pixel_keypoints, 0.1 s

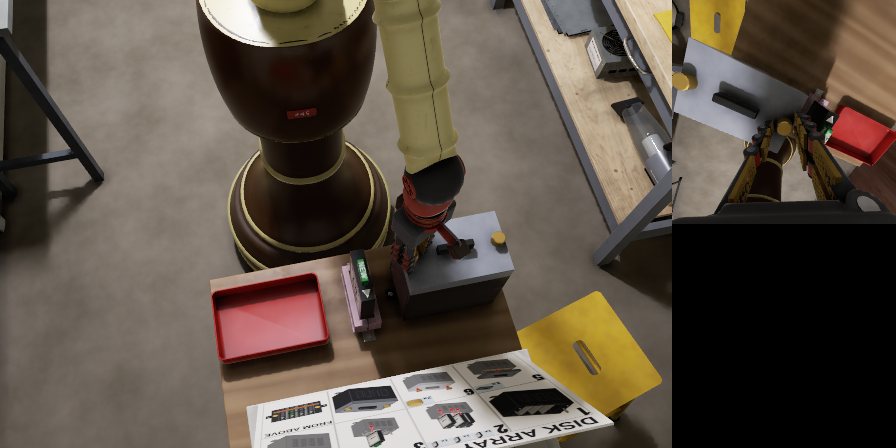R 138 51 1126, 1 42 91, -77 58 -26, 33. Base. Camera 1260, -2 -43 -90

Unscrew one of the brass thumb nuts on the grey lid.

R583499500584532498568550502 B500500500
